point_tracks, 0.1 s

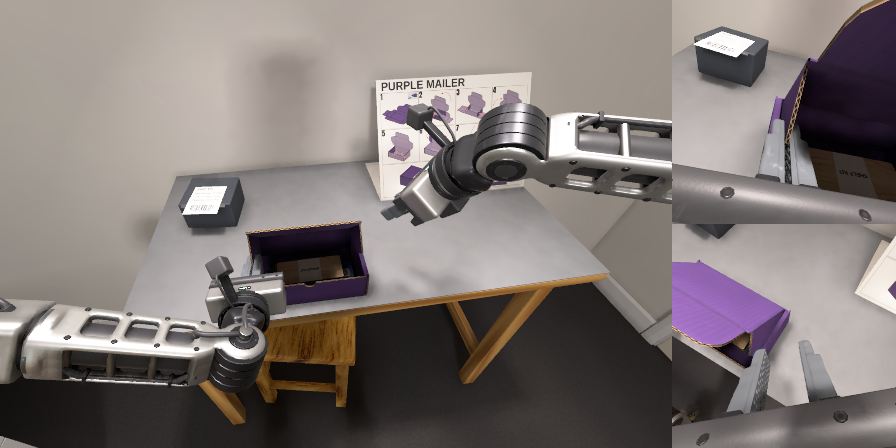R 98 -31 491, -36 24 90, 64 -64 43, 30. L -149 70 552, -14 -44 89, 99 -11 10, 2. Base. Camera 1299, 0 -73 -69
0: (446.7, 176.3, 0.383)
1: (386.5, 213.7, 0.481)
2: (403.7, 194.9, 0.502)
10: (245.6, 306.1, 0.445)
11: (259.9, 260.8, 0.553)
12: (247.5, 262.3, 0.551)
base: (0.000, 0.000, 0.000)

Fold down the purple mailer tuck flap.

0: (435.8, 144.6, 0.386)
1: (384.6, 204.6, 0.471)
2: (395.5, 184.5, 0.500)
10: (245.7, 306.3, 0.446)
11: (259.3, 260.9, 0.553)
12: (248.2, 262.2, 0.551)
